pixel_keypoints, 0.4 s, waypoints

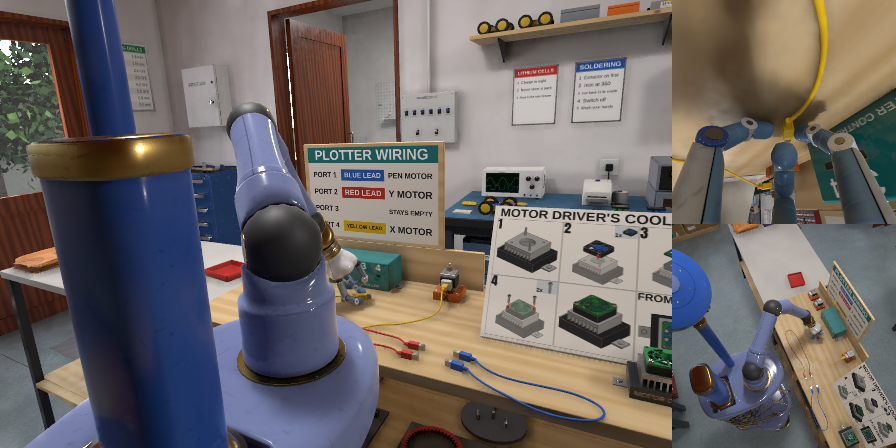R 73 191 1163, 56 77 32, 42 -59 69, 25, tips 0 -22 140, 12 15 147, 18 -10 95. Base. Camera 485, -6 -97 -24

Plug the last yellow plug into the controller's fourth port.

R501553501523611499530591504t500499500i507497500m500500500 B500500500
